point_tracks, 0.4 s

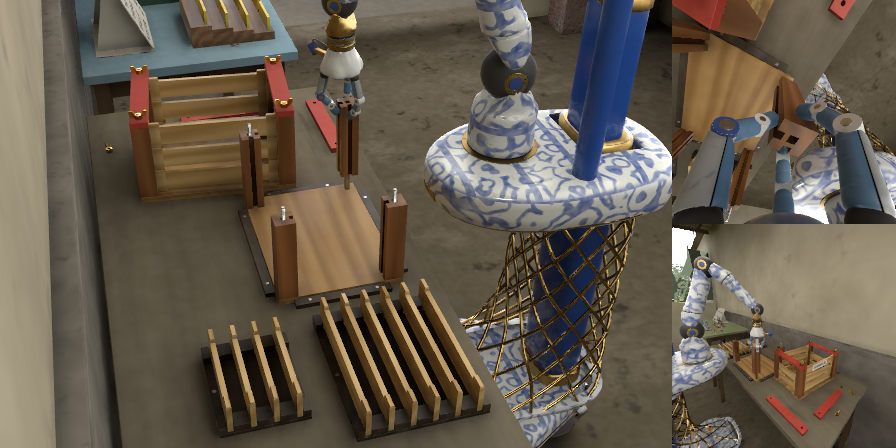R 15 -252 1935, 3 79 61, 97 -17 17, 28, tips 0 -15 144, 25 10 147, -21 11 146. Base. Camera 1953, 0 -80 -59
0: (340.5, 57.8, 1.862)
1: (331.5, 109.3, 1.931)
2: (352.6, 106.1, 1.939)
3: (0.000, -0.015, 0.144)
4: (0.025, 0.010, 0.147)
5: (-0.021, 0.011, 0.146)
base: (0.000, 0.000, 0.000)

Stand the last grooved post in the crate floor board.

0: (340.5, 76.8, 1.887)
1: (334.5, 126.4, 1.957)
2: (348.9, 124.2, 1.963)
3: (0.001, -0.013, 0.144)
4: (0.000, 0.004, 0.136)
5: (-0.003, 0.009, 0.139)
